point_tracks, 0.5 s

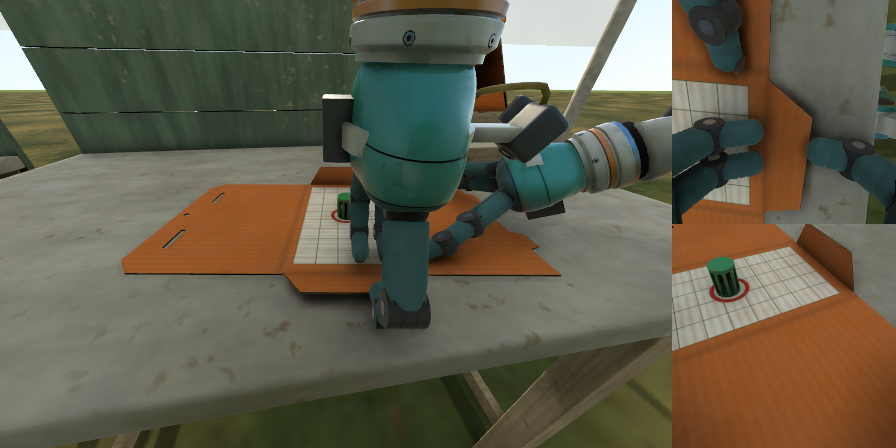R 119 -21 304, -77 24 59, 42 -51 75, 126, tips 0 -101 127, 12 102 129, -12 103 128. L 33 45 188, -2 80 60, 1 60 -80, 26, tips 0 23 130, 12 -21 130, -12 -21 130. Base. Head 0 32. Camera 968, 0 -85 -52
0: (538.3, 175.1, 0.233)
1: (414.5, 237.5, 0.249)
2: (428.4, 186.7, 0.359)
3: (0.000, -0.101, 0.127)
4: (0.012, 0.102, 0.129)
5: (-0.012, 0.103, 0.128)
10: (402.8, 123.3, 0.116)
11: (378.9, 300.2, 0.169)
12: (370.8, 256.3, 0.206)
13: (0.000, 0.023, 0.130)
14: (0.012, -0.021, 0.130)
15: (-0.012, -0.021, 0.130)
base: (0.000, 0.000, 0.000)
head: (-0.001, 0.550)

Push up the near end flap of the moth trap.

0: (533.3, 186.6, 0.239)
1: (413.2, 248.1, 0.255)
2: (426.8, 194.3, 0.365)
3: (0.000, -0.098, 0.129)
5: (-0.012, 0.101, 0.130)
10: (402.1, 134.9, 0.117)
11: (376.4, 295.3, 0.179)
12: (372.1, 269.6, 0.200)
13: (0.000, 0.012, 0.124)
15: (-0.012, -0.021, 0.131)
